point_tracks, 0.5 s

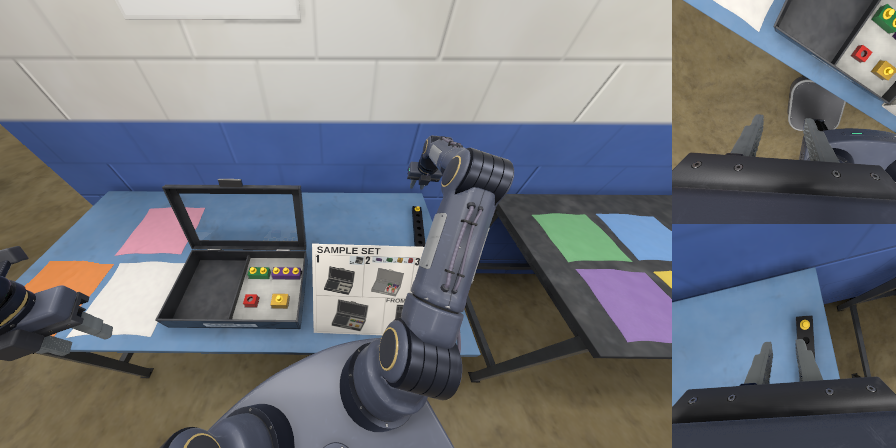R 322 -153 889, 6 35 94, 99 12 -10, 28. L -434 198 385, 0 66 75, 91 -32 27, 50. Base. Head -24 49. Camera 751, 0 -66 -75
0: (425.8, 167.0, 0.777)
1: (409.8, 183.9, 0.892)
2: (422.2, 185.1, 0.887)
10: (4.5, 313.5, 0.295)
11: (106.3, 329.1, 0.395)
12: (57.0, 347.5, 0.376)
base: (0.000, 0.000, 0.000)
head: (-0.420, 0.852)

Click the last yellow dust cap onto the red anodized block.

0: (430.6, 179.9, 0.855)
1: (415.4, 193.7, 0.970)
2: (426.8, 194.9, 0.965)
10: (4.5, 313.5, 0.295)
11: (106.3, 329.1, 0.395)
12: (57.0, 347.6, 0.376)
